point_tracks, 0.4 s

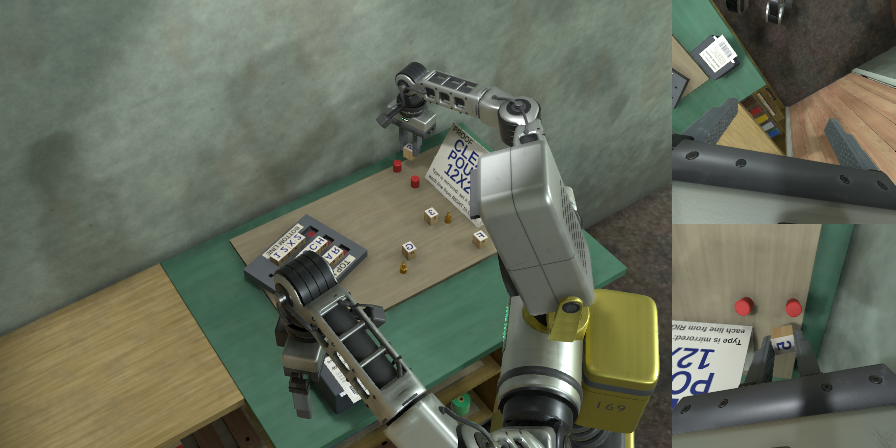R 180 -185 2023, 4 67 74, -77 -45 45, 25. L -30 211 1171, 4 67 74, -23 73 -65, 110. Base. Camera 1453, -4 -67 -74
0: (410.4, 108.6, 1.934)
1: (416.7, 150.6, 2.012)
2: (401.7, 143.1, 2.033)
10: (308.6, 322.8, 1.083)
11: (302.5, 412.9, 1.129)
12: (324.8, 335.1, 1.214)
base: (0.000, 0.000, 0.000)

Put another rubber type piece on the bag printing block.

0: (376.0, 132.1, 1.883)
1: (379.7, 172.1, 1.967)
2: (373.0, 168.6, 1.976)
10: (308.4, 322.9, 1.083)
11: (302.3, 413.0, 1.129)
12: (324.6, 335.1, 1.214)
